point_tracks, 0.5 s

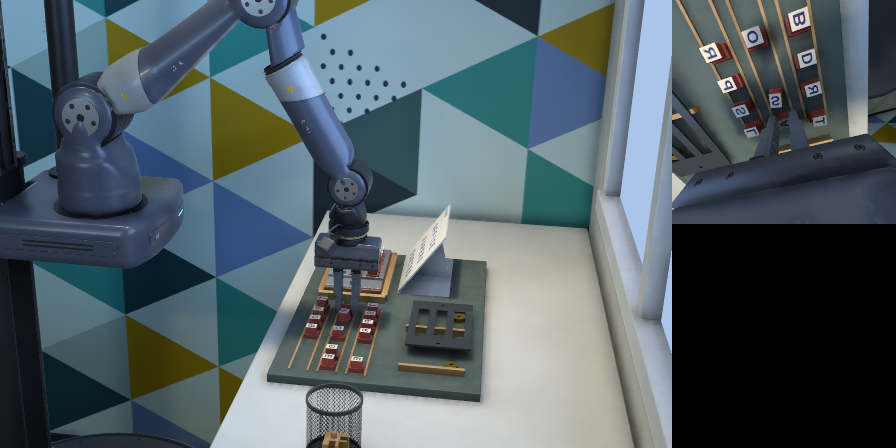R 19 138 1737, -2 93 36, -99 -8 14, 16. Base. Camera 785, 2 -93 -36
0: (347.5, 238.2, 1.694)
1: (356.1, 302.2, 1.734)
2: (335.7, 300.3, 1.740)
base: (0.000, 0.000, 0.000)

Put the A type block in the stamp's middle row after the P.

0: (350.6, 206.0, 1.697)
1: (357.7, 270.5, 1.738)
2: (340.2, 269.0, 1.743)
